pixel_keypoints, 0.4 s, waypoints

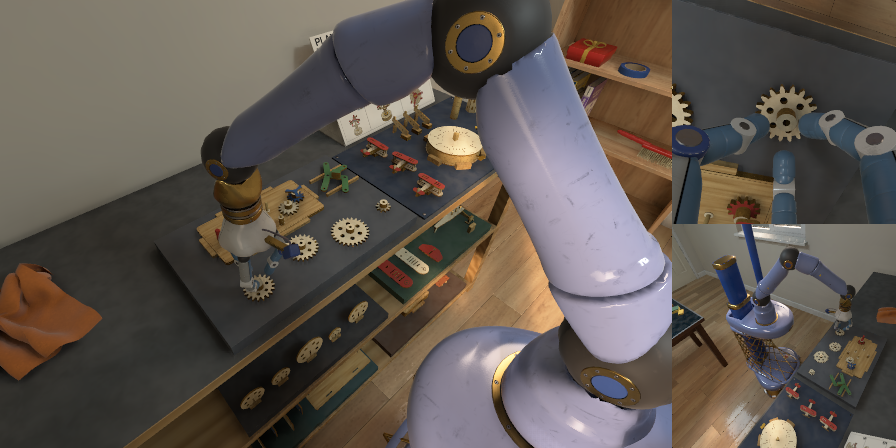R -143 88 664, -1 71 70, -89 31 -33, 26, tips 0 -21 146, 19 11 147, -18 11 147. Base. Camera 606, 0 -71 -71

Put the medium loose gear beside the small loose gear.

R413516529433577523413588527t500505500i496498500m505497500 B500500500
